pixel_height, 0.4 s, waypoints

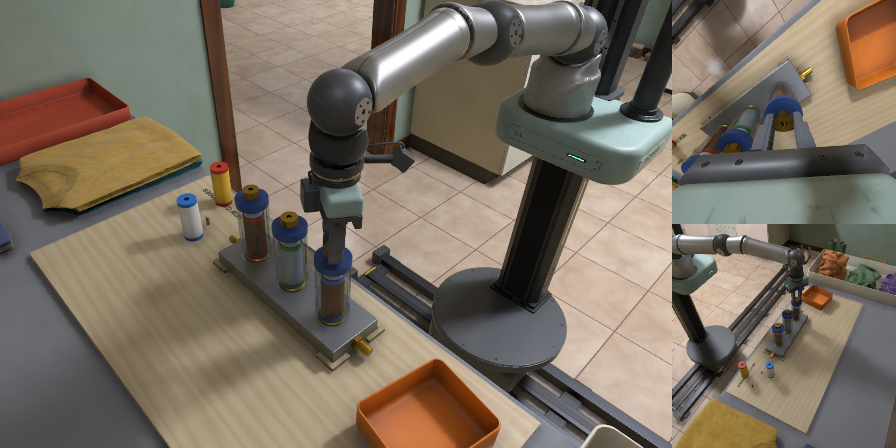R 2 502 569, -3 100 -3, 23 -2 -97, 25. Base. Camera 688, 1 63 78, 100 -1 0

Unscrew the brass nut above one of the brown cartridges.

R332247186501470502510
